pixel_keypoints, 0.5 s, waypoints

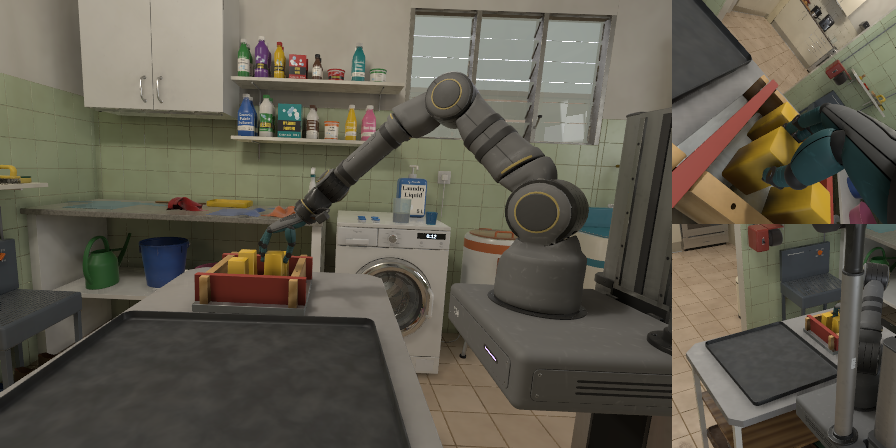R -140 80 870, -15 97 18, -99 -15 1, 38, tips 11 21 105, 20 71 108, 2 71 109. Base. Camera 325, 4 -99 -15

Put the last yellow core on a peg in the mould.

R447487504450562504432558504t501510498i500495500m500497500 B500500500
